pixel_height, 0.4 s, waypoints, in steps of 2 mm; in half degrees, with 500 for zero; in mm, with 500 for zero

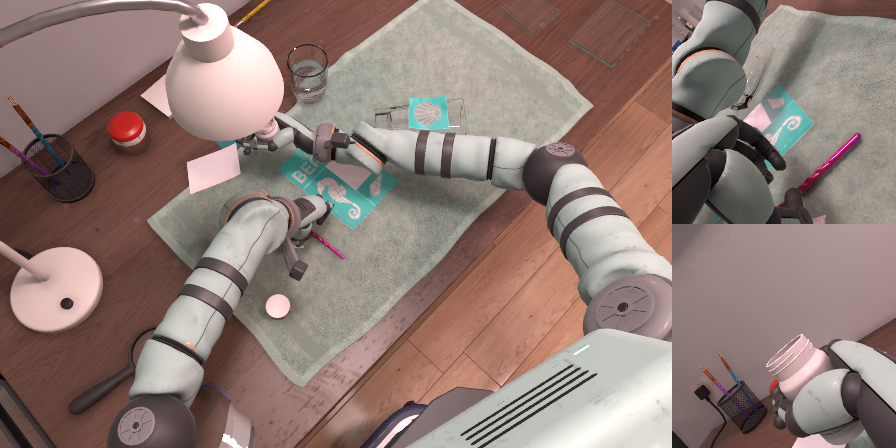R -144 785 481, -87 5 -48, -49 -6 87, 0, tips 14 45 98, 17 51 103, 4 32 99. L -35 869 370, 0 100 0, -64 0 -77, 11, tips 14 -22 91, 15 -56 91, 5 -36 62. Camera 1658, 0 92 40, 100 0 0

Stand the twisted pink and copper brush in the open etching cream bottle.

R243145437t501526483i500490496m502486490 L312234383500500500501t500500499i500500500m500500499
